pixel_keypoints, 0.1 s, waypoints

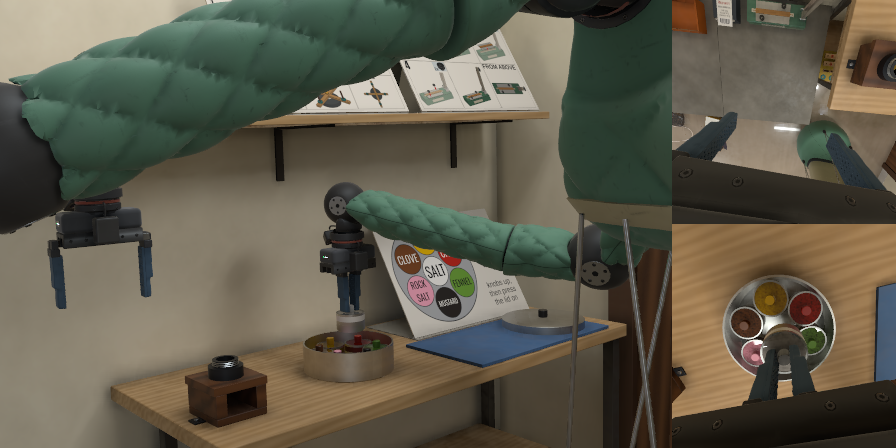R 28 166 1608, 4 99 11, 78 -10 62, 15. L -333 100 1131, 4 99 11, 86 -9 51, 110. Base. Camera 1295, -4 -99 -11

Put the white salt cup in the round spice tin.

R507541499506629501513626496 L264478500313593500224611500 B500500500
